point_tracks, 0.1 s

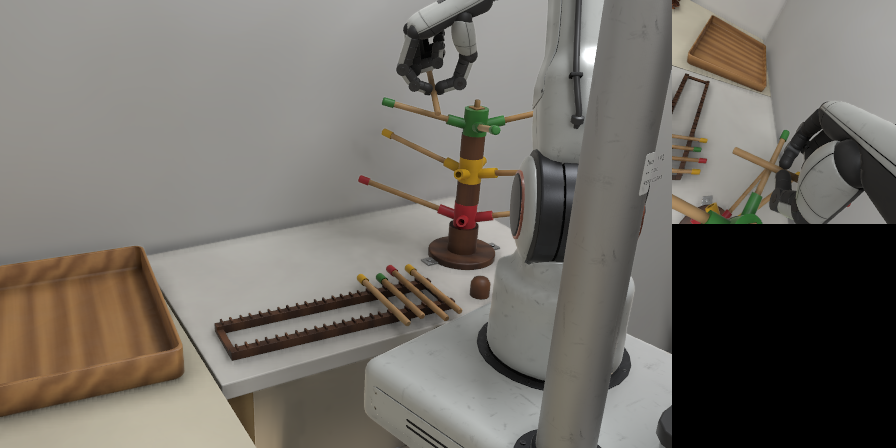R 170 -228 1296, -3 91 42, -100 -4 3, 0, tips 24 53 155, 26 78 157, 9 63 89, -14 61 80, -31 59 73. Base. Camera 617, 2 -92 -40
0: (437.4, 23.9, 1.245)
1: (437.3, 93.7, 1.295)
2: (425.9, 93.3, 1.296)
3: (0.024, 0.053, 0.155)
4: (0.026, 0.078, 0.157)
5: (0.009, 0.063, 0.089)
6: (-0.014, 0.061, 0.080)
7: (-0.031, 0.059, 0.073)
base: (0.000, 0.000, 0.000)

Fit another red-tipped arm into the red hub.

0: (446.1, 22.3, 1.286)
1: (445.8, 91.8, 1.321)
2: (434.7, 90.9, 1.326)
3: (0.025, 0.063, 0.150)
4: (0.027, 0.069, 0.152)
7: (-0.030, 0.059, 0.073)
